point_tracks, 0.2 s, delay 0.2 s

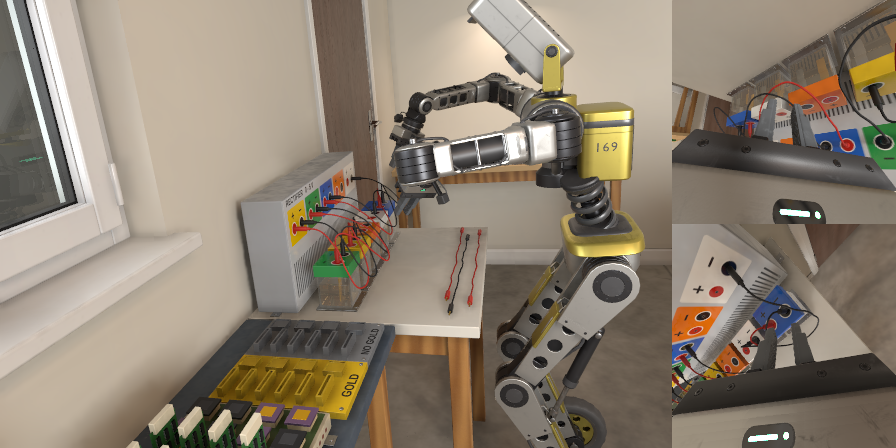R 198 -198 1754, -34 88 33, 72 2 69, 22. L 189 -39 1508, -34 66 67, -88 3 -47, 22. Base. Camera 579, -11 -95 -29
0: (409.3, 128.8, 1.714)
1: (391.0, 162.3, 1.740)
2: (399.1, 163.6, 1.769)
10: (420.8, 178.9, 1.428)
11: (395.7, 209.2, 1.499)
12: (407.7, 209.0, 1.518)
base: (0.000, 0.000, 0.000)

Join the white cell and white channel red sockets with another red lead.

0: (419.4, 133.7, 1.685)
1: (402.6, 167.6, 1.731)
2: (413.0, 168.1, 1.751)
10: (421.4, 178.9, 1.391)
11: (401.2, 216.1, 1.450)
12: (415.1, 216.9, 1.463)
